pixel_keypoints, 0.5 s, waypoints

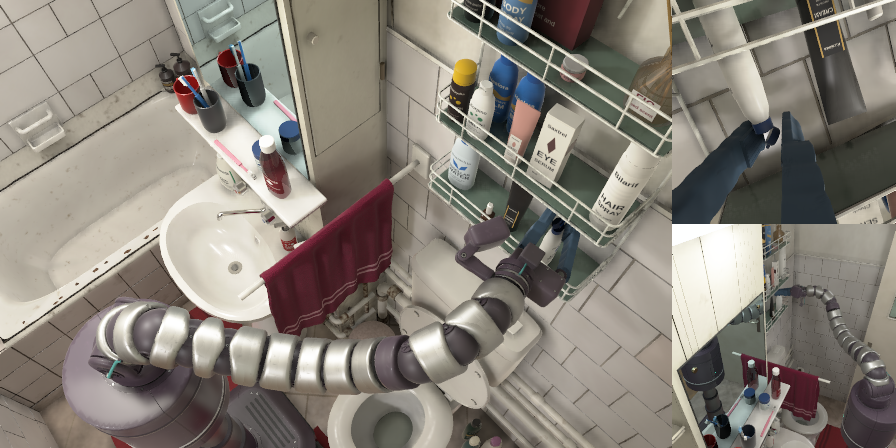R 409 -22 1097, 59 -63 50, -79 -58 20, 24. Camera 1269, -7 -51 -86

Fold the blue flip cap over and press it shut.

R697543491732493497718466485
